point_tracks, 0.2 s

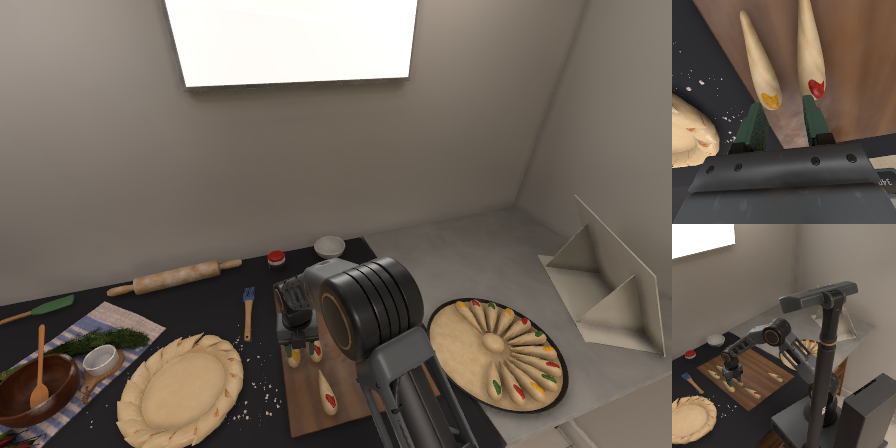R -91 312 762, 1 85 53, 99 -8 11, 44. Base. Camera 739, 0 -84 -54
0: (295.6, 313.5, 0.699)
1: (286.5, 347.5, 0.759)
2: (311.9, 344.4, 0.766)
base: (0.000, 0.000, 0.000)

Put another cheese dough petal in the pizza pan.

0: (289.7, 312.8, 0.702)
1: (280.7, 346.9, 0.761)
2: (306.1, 343.5, 0.770)
